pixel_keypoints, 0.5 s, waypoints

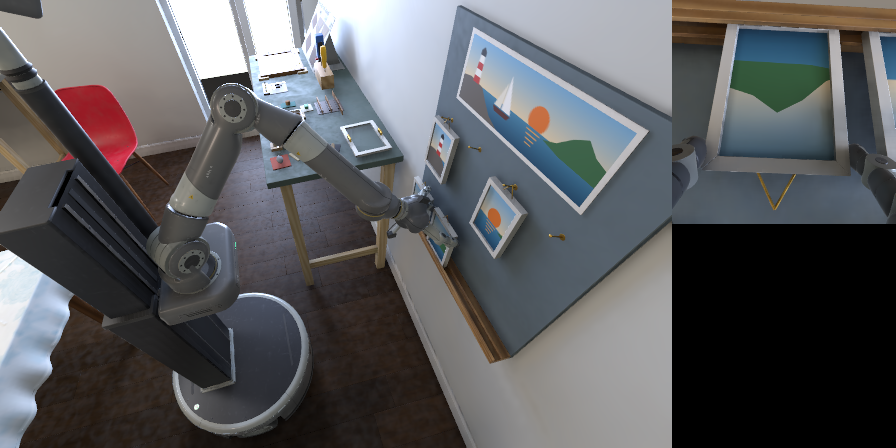R 325 -2 950, 82 21 53, -23 -73 64, 120, tips 0 -78 175, 30 124 157, 0 64 180, -30 124 157. Base. Camera 1631, -6 -65 -76

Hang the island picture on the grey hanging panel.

R577480488613516494594472484t500521502i500500500m500483500r500500500 B500500500
